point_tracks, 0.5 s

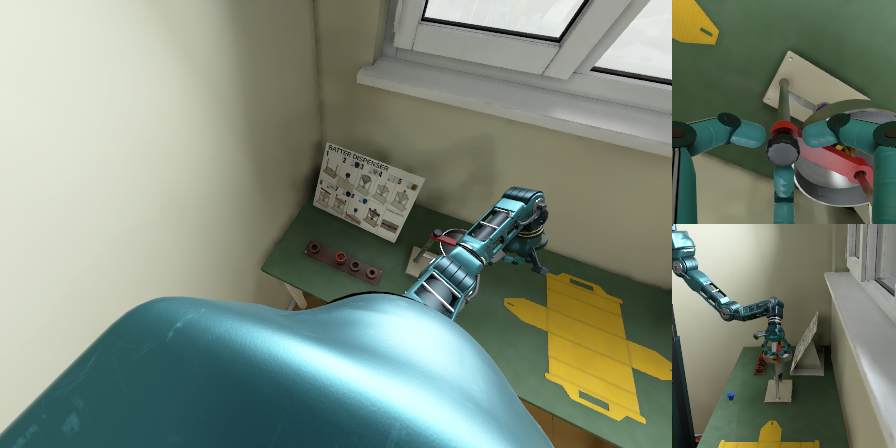R 490 100 693, 0 53 85, -90 -38 24, 36, tips 0 -26 136, 23 13 136, -23 13 136. Base. Camera 875, 0 -53 -85
0: (520.5, 236.8, 0.591)
1: (503.2, 259.2, 0.686)
2: (483.9, 251.7, 0.699)
3: (0.000, -0.026, 0.136)
4: (0.023, 0.013, 0.136)
5: (-0.023, 0.013, 0.136)
base: (0.000, 0.000, 0.000)

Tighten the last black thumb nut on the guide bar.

0: (520.5, 236.9, 0.591)
1: (501.0, 258.4, 0.687)
2: (486.0, 252.6, 0.698)
3: (0.000, -0.024, 0.136)
4: (0.017, 0.010, 0.136)
5: (-0.017, 0.010, 0.136)
